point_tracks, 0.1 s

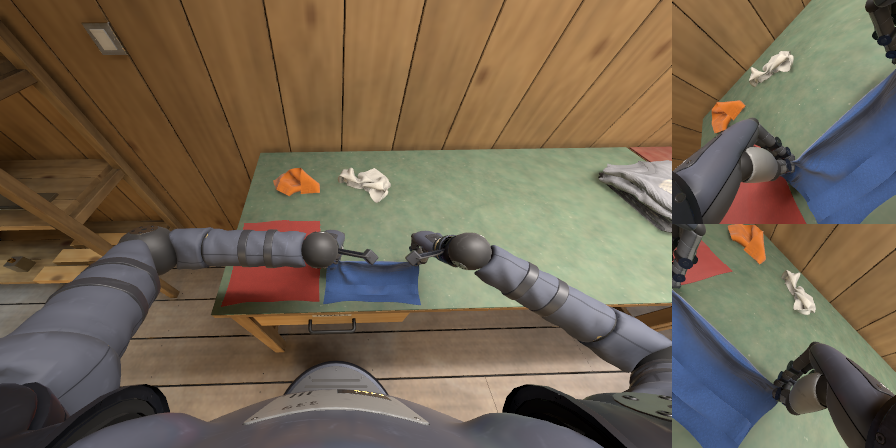R 230 103 652, 1 65 76, -17 -75 64, 0, tips 16 37 124, 21 51 126, 5 50 126, -13 47 122, -27 49 110. L 0 100 654, -1 65 76, -18 75 -64, 0, tips 16 -41 126, 22 -52 126, 7 -50 127, -13 -47 122, -28 -49 109. Base. Head 0 52. Camera 1453, 0 -62 -79
0: (426.4, 233.0, 0.560)
1: (415.4, 261.3, 0.645)
2: (412.7, 255.4, 0.658)
3: (0.016, 0.037, 0.124)
4: (0.021, 0.051, 0.126)
5: (0.005, 0.050, 0.126)
6: (-0.013, 0.047, 0.122)
7: (-0.027, 0.049, 0.110)
10: (335.4, 232.0, 0.562)
11: (334.4, 260.2, 0.647)
12: (335.6, 254.4, 0.660)
13: (0.016, -0.041, 0.126)
14: (0.022, -0.052, 0.126)
15: (0.007, -0.050, 0.127)
16: (-0.013, -0.047, 0.122)
17: (-0.028, -0.049, 0.109)
base: (0.000, 0.000, 0.000)
head: (0.000, 0.907)

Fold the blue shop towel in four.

0: (430.0, 233.4, 0.541)
1: (417.5, 261.5, 0.629)
2: (414.7, 255.3, 0.641)
3: (0.019, 0.072, 0.107)
4: (0.019, 0.030, 0.116)
5: (0.005, 0.040, 0.120)
7: (-0.027, 0.050, 0.110)
10: (335.1, 231.7, 0.543)
11: (334.5, 260.2, 0.630)
12: (335.8, 254.2, 0.642)
13: (0.019, -0.080, 0.106)
14: (0.019, -0.030, 0.116)
15: (0.005, -0.037, 0.120)
